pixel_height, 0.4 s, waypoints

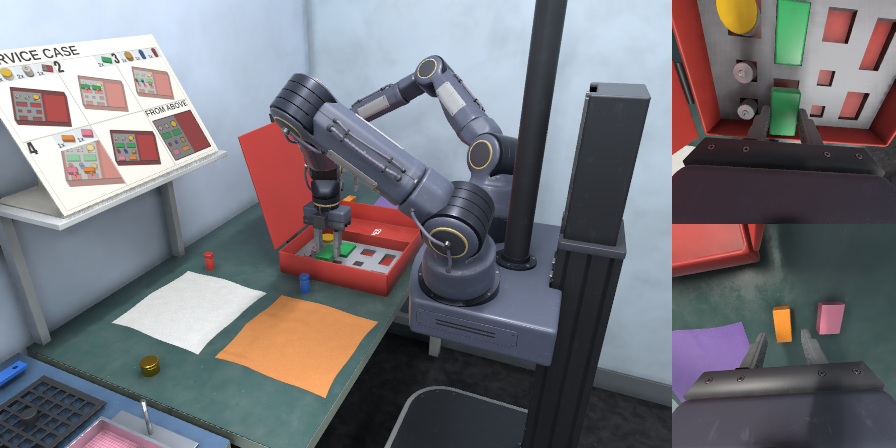R 27 588 1565, 0 100 -1, -87 0 49, 49. L -35 589 1112, 0 100 0, 90 0 -44, 39. Base. Camera 657, -1 42 91, 100 3 0

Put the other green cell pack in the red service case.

R348186069 L328254051500500500497 B500500500
